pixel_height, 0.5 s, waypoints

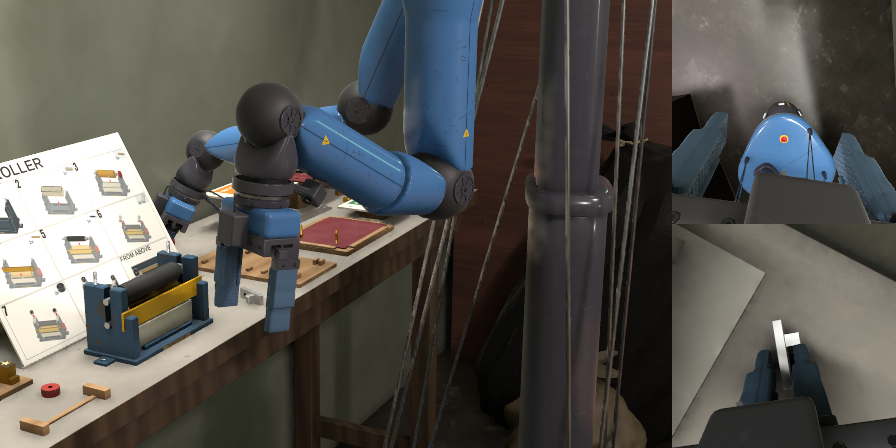R -344 603 1919, -46 88 -9, -20 0 98, 18. L -100 429 1161, -11 99 -8, -62 0 79, 94. Camera 624, 0 27 96, 100 0 0

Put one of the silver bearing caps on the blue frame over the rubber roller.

R153256019 L250307196
